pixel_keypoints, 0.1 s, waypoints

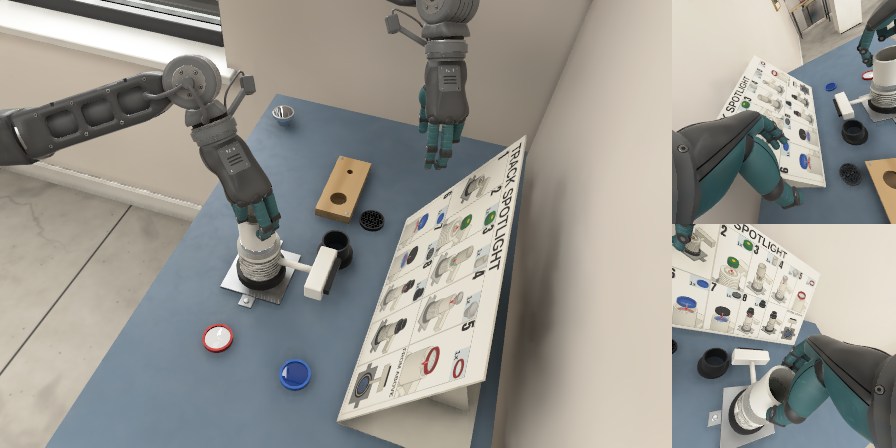R -127 -11 836, -3 64 77, 60 63 -50, 52, tips 16 11 125, 23 79 126, 6 77 125, -10 43 56. L 154 -134 894, -5 62 78, -9 -78 61, 71, tips 15 -4 125, 23 -90 126, 6 -90 126, -10 -40 66. Base. Camera 788, 4 -65 -76

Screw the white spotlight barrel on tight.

R410402501423468501411508499t500515498i499492499m500492498r500499500 L605291500585351501596410497t500499500i500500500m500500500r500500499 B500500500
